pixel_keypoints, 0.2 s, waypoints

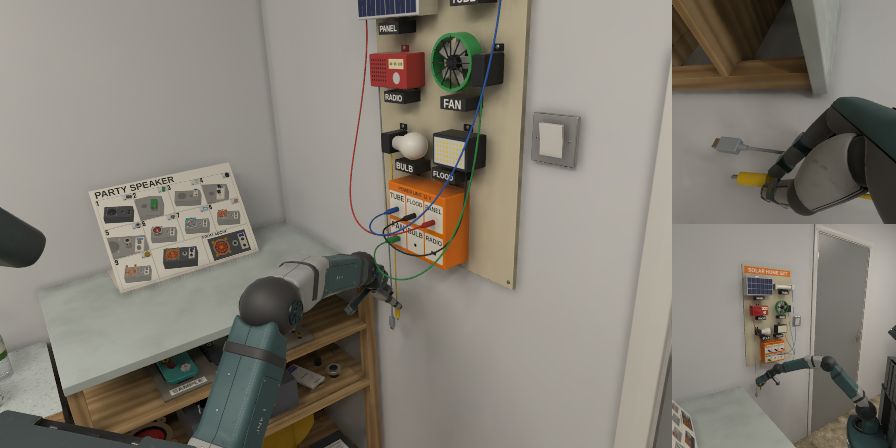R 152 201 1336, 66 63 40, -24 -33 91, 0, tips 15 37 125, 17 55 126, 6 44 67. Base. Camera 1454, -7 -93 -36

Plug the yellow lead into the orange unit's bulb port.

R525580488558620492555613492t501507498i501493498m500500500 B500500500
